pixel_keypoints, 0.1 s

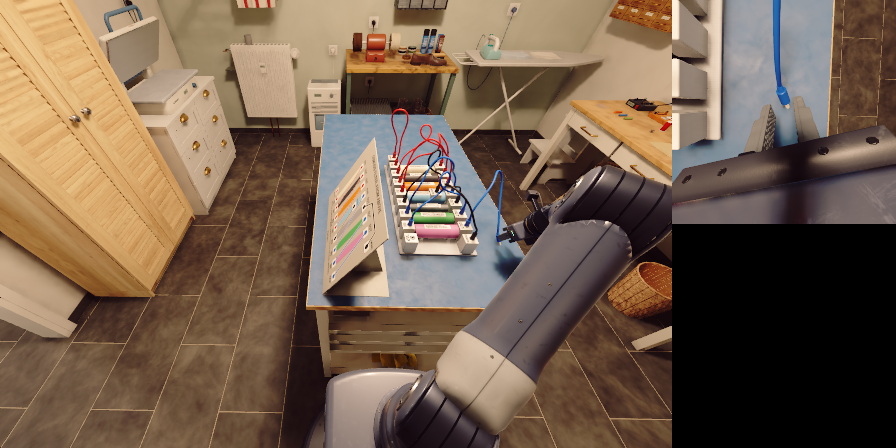R 545 37 824, 1 26 96, 95 -31 7, 25. Base. Camera 692, 0 -68 -74

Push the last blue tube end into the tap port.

R692502517660520515672514515 B500500500
